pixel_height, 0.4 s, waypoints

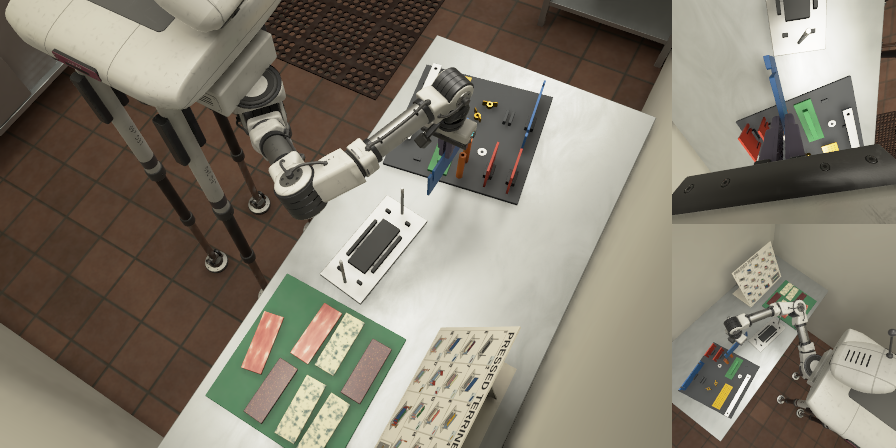R 144 1200 772, 1 100 -1, -84 1 55, 5. Base. Camera 1416, -8 89 44, 100 9 0

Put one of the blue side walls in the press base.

R404197199499508501495 B500500500
